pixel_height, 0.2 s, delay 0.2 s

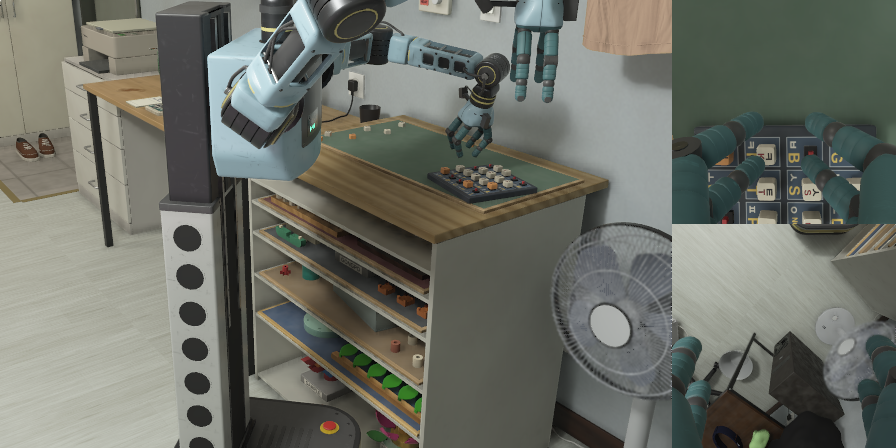R 291 239 1115, 0 100 0, 15 0 99, 112, tips 19 -66 131, 19 66 131, -19 66 131, -19 -66 131. L 329 556 1820, -17 94 30, 92 4 38, 28, tips 19 22 131, 19 -22 131, -19 -22 131, -19 21 133. Base. Camera 636, 0 39 92, 100 -1 0

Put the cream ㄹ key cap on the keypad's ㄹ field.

R530082397 L436135081501504499501t500500500i500500500m500501500r500500499 B500500500
